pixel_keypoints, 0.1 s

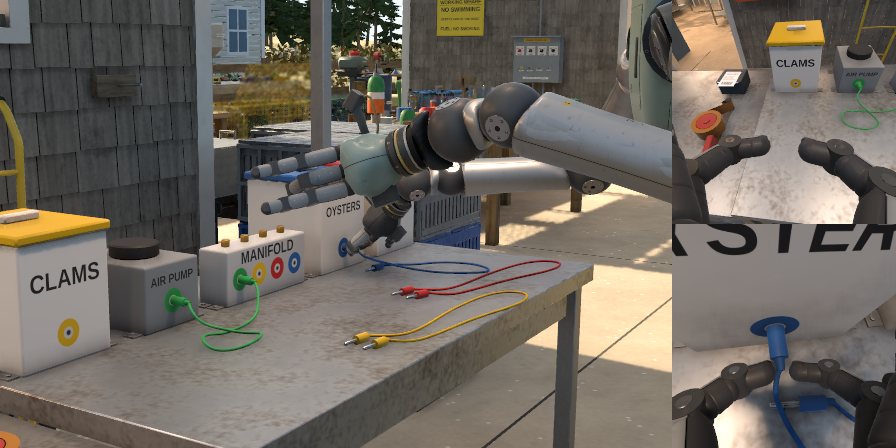R 47 57 2186, -48 61 63, 61 -28 74, 10, tips 0 -16 130, 23 94 136, 0 12 130, -23 93 137. L -48 -39 1282, -84 31 45, 47 -1 88, 22, tips 0 21 129, 23 -99 132, 0 -19 131, -23 -100 131. Base. Camera 1286, 0 -98 -17

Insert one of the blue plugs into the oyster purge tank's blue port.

R550482498516537495528528501t500494500i500508494m500509501r500509493 L541407500470454500454453500t500500500i500496496m500499500r500497497 B500500500
